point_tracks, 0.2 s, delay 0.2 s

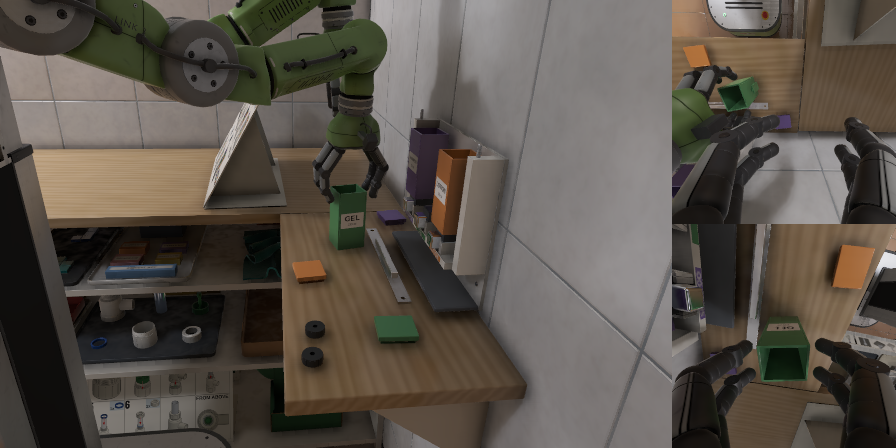R 24 -65 879, -6 87 49, -94 12 -32, 69, tips 18 -42 146, 18 43 147, -18 43 146, -18 -43 147. L 17 -232 928, 8 91 41, -11 -40 91, 72, tips 18 75 146, 18 -13 147, -18 -13 147, -18 70 147. Base. Camera 404, 2 -92 -40
0: (352.7, 127.2, 0.820)
1: (369.2, 186.5, 0.893)
2: (325.4, 190.9, 0.864)
3: (0.018, -0.042, 0.146)
4: (0.018, 0.043, 0.147)
5: (-0.018, 0.043, 0.146)
6: (-0.018, -0.043, 0.147)
10: (338.6, 43.2, 0.879)
11: (340.5, 103.3, 0.970)
12: (346.3, 111.3, 0.886)
13: (0.018, 0.075, 0.146)
14: (0.018, -0.013, 0.147)
15: (-0.018, -0.013, 0.147)
16: (-0.018, 0.070, 0.147)
base: (0.000, 0.000, 0.000)

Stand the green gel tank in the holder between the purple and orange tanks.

0: (352.6, 127.2, 0.819)
1: (365.1, 186.9, 0.890)
2: (329.9, 190.5, 0.867)
3: (0.018, -0.032, 0.146)
4: (0.018, 0.032, 0.147)
5: (-0.018, 0.032, 0.146)
6: (-0.018, -0.032, 0.147)
10: (338.5, 43.2, 0.878)
11: (340.4, 103.3, 0.969)
12: (346.2, 111.4, 0.886)
13: (0.019, 0.075, 0.146)
14: (0.018, -0.013, 0.146)
16: (-0.018, 0.070, 0.146)
